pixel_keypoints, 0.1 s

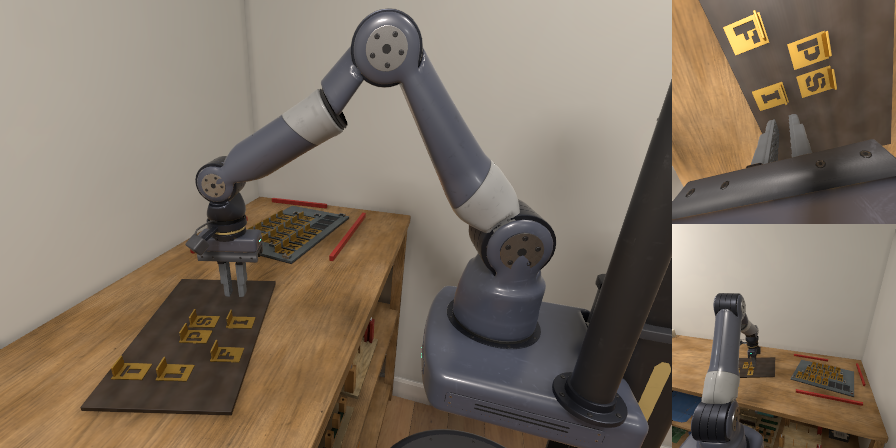R -198 128 724, 0 92 39, -100 -2 5, 17. Base. Camera 468, 1 -92 -39

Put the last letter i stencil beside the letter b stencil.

R385529475402613477384612476 B500500500
